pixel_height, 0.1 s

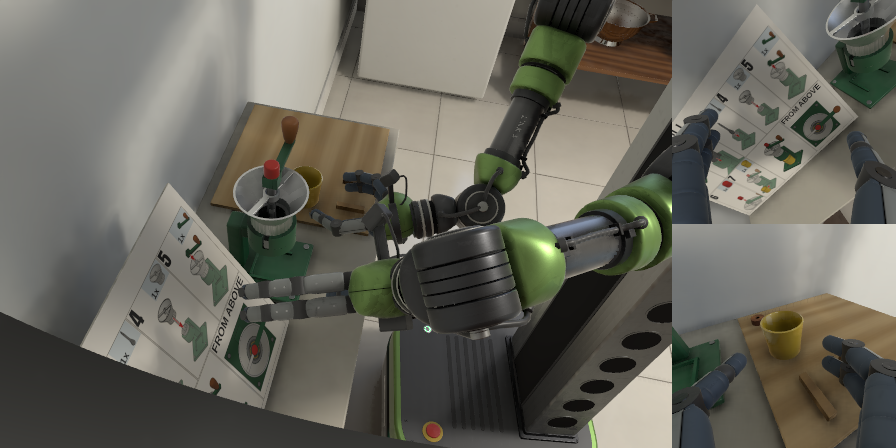R 53 731 666, -78 29 56, 58 0 81, 77, tips 0 -48 145, 12 47 146, -12 47 146. L 0 554 353, -78 58 23, 61 62 49, 126, tips 0 75 145, 12 -74 147, -12 -74 147. Base. Camera 782, 6 77 64, 100 -7 0

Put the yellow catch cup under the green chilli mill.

R328193050500489501501t500500500i500500500m500500500 L298298228500500500500
